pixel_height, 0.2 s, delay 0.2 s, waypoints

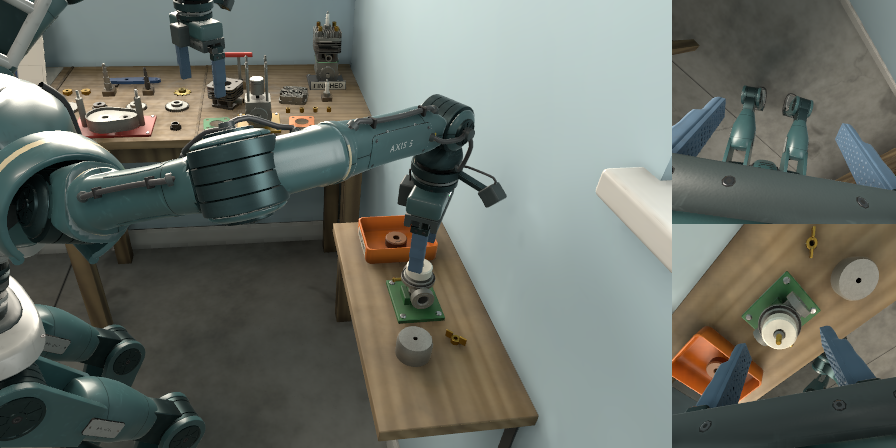R 151 507 641, 0 100 0, -38 0 -93, 69. L -245 403 1014, 0 100 0, 69 0 -72, 110. Base. Camera 622, 2 59 81, 100 -4 0

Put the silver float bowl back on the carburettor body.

R422278115500499501500 L201080220 B500500500
